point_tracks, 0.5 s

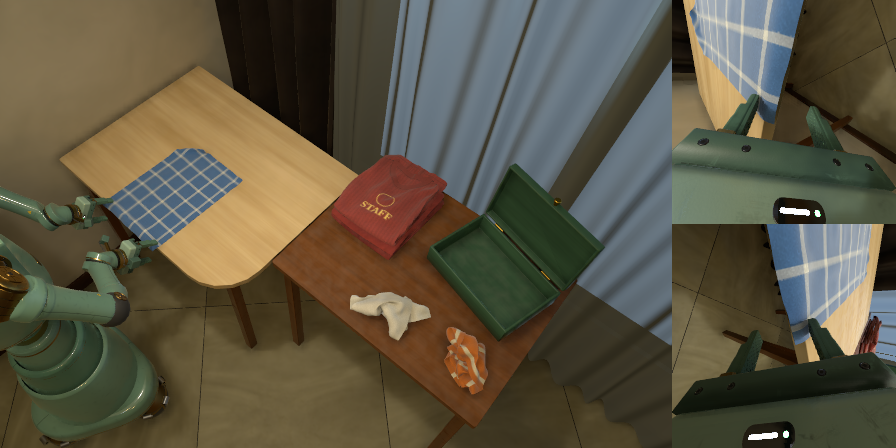R -639 95 1861, 49 -14 86, 44 -81 -39, 65. L -829 -52 1952, 49 -14 86, -43 82 38, 68. Base. Camera 1615, 2 -54 -84
0: (120.3, 257.3, 1.758)
1: (145.6, 260.2, 1.877)
2: (153.2, 240.5, 1.844)
10: (75.3, 212.7, 1.848)
11: (102.2, 218.6, 1.968)
12: (108.7, 198.5, 1.935)
base: (0.000, 0.000, 0.000)

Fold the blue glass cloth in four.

0: (120.5, 257.1, 1.757)
1: (146.1, 259.5, 1.876)
2: (153.3, 240.5, 1.844)
10: (75.3, 212.4, 1.847)
11: (102.7, 217.6, 1.966)
12: (108.6, 198.5, 1.934)
